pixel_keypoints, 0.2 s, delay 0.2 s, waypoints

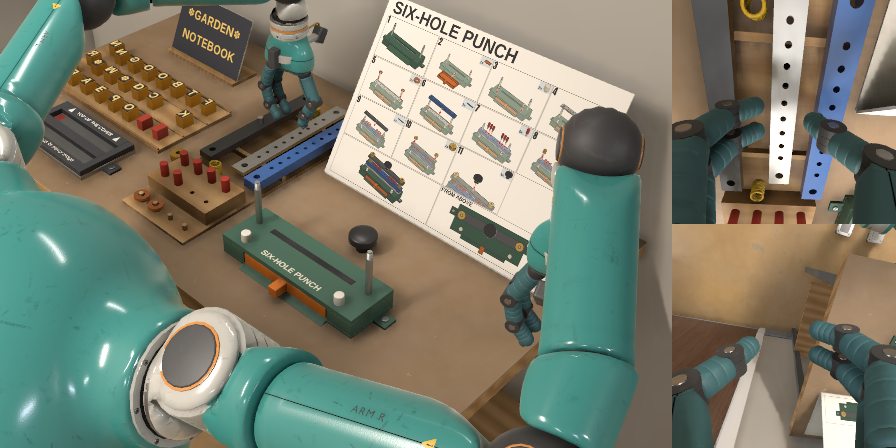R 226 115 957, -1 77 64, -86 -33 39, 40, tips 0 -29 146, 12 28 146, -12 28 146. L -73 -182 1541, 0 78 63, 74 43 -52, 31, tips 0 25 145, 12 -24 147, -12 -24 147. Base. Camera 909, 1 -77 -64

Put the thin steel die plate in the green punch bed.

R738534500749683499689648501t500500500i500500500m500500500 L453246504467351503443333505t500500500i500500500m500500500 B500500500
